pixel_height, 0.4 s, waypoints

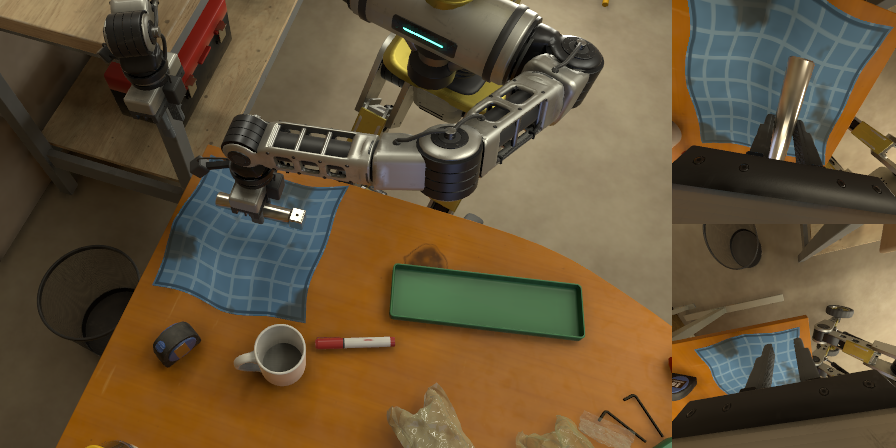R -267 878 643, 9 100 -2, 27 0 96, 28. L -110 939 505, 1 100 0, 26 0 96, 27. Base. Camera 1018, 2 89 45, 100 -2 0

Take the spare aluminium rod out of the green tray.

R172122140 L250210063500500501473 B500500500
